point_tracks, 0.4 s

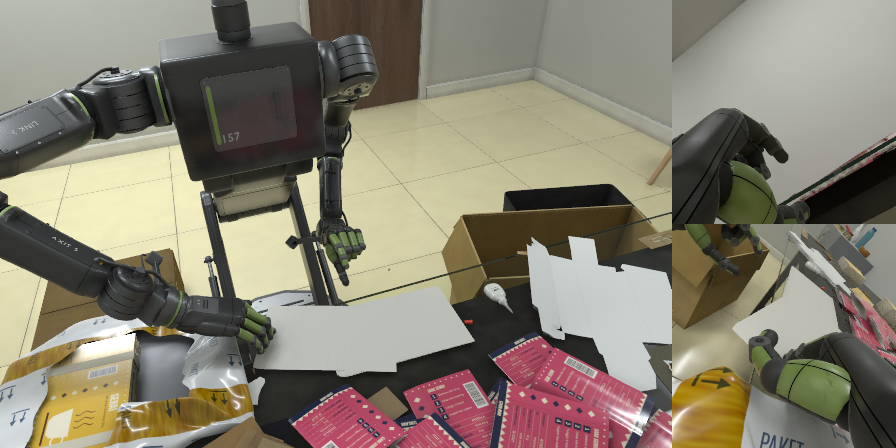R -168 208 846, 25 76 61, 95 -32 1, 5, tips 64 75 83, 21 103 125, 4 89 125, -13 81 122, -27 83 109. L 19 97 981, 23 74 -63, 0 65 76, 26, tips 15 -18 124, 15 -75 125, 6 -44 74, -10 -40 66, -21 -39 60. Camera 660, -5 -81 -58
0: (212.6, 295.7, 0.773)
1: (233.2, 343.2, 0.846)
2: (247.0, 338.6, 0.846)
3: (0.064, 0.075, 0.083)
4: (0.021, 0.103, 0.125)
5: (0.004, 0.089, 0.125)
6: (-0.013, 0.081, 0.122)
7: (-0.027, 0.083, 0.109)
10: (330.8, 226.9, 1.057)
11: (343.9, 277.0, 0.999)
12: (344.3, 264.0, 0.964)
13: (0.015, -0.018, 0.124)
14: (0.015, -0.075, 0.125)
15: (0.006, -0.044, 0.074)
16: (-0.010, -0.040, 0.066)
17: (-0.021, -0.039, 0.060)

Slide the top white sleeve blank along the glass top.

0: (211.9, 291.2, 0.770)
1: (233.2, 339.1, 0.842)
2: (244.9, 335.4, 0.842)
3: (0.061, 0.078, 0.082)
4: (0.021, 0.104, 0.125)
5: (0.004, 0.087, 0.126)
6: (-0.013, 0.082, 0.122)
10: (330.8, 226.9, 1.057)
11: (343.9, 276.9, 0.999)
12: (344.3, 264.0, 0.964)
15: (0.006, -0.044, 0.075)
16: (-0.010, -0.040, 0.067)
